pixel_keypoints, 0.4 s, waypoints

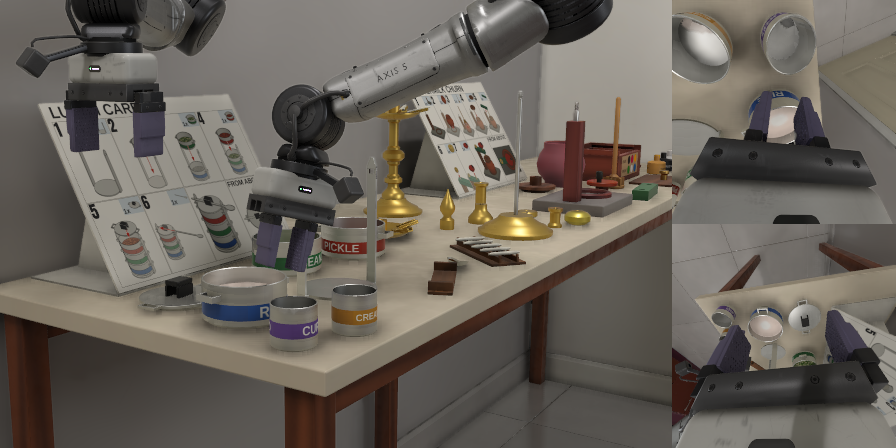R -259 -95 1036, 0 98 18, -85 -10 52, 94. L -66 42 1073, -19 98 0, -86 -17 -49, 30. Base. Camera 331, 0 -98 -18

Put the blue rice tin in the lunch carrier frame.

R276223500 L456402497422542517462551497 B500500500
